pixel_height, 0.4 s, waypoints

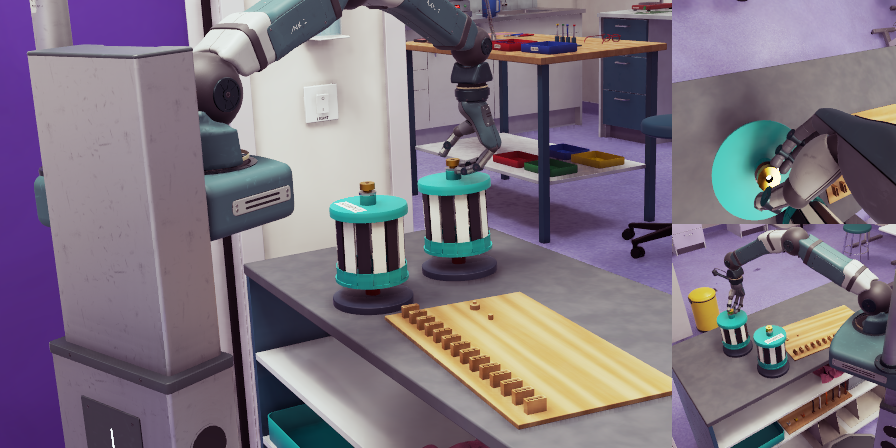R 221 412 1953, -50 80 34, 66 60 -45, 29, tips 14 1 124, 21 42 119, 3 48 126. Base. Camera 628, -2 25 97, 100 6 0

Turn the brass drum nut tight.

R460167212499500500507t500500500i497518508m500500500 B500500500
